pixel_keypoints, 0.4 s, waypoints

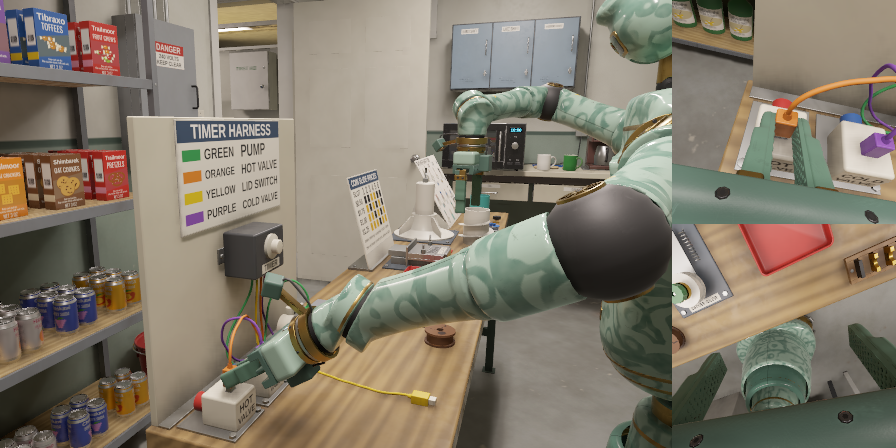R 305 -46 1152, 0 98 20, 52 -17 84, 110. L -136 205 683, -79 47 39, 35 -17 92, 17. Camera 1192, 0 -98 -20

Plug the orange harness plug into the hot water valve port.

R633391500622475500638463500 L467683503405729491397739514
